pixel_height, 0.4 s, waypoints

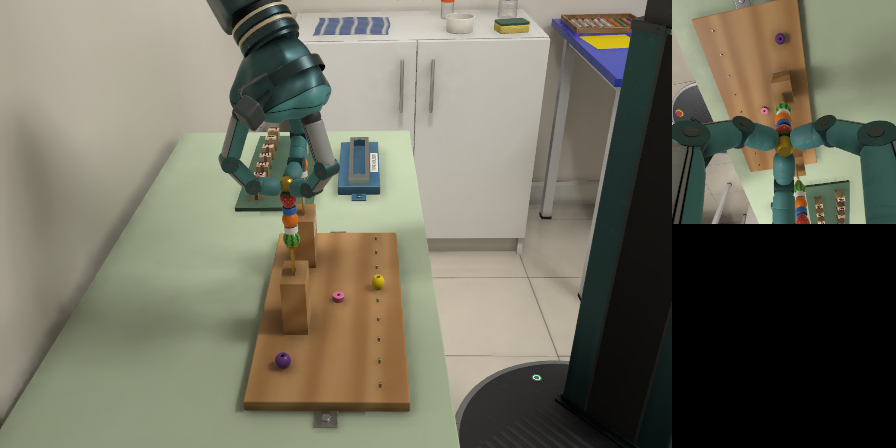R -60 318 631, 0 100 0, -74 0 68, 13, tips 0 -15 136, 13 8 137, -13 7 137. Base. Camera 504, -1 49 87, 100 3 0

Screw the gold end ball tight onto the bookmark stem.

R287192185500570500487t500502498i495497496m505498496
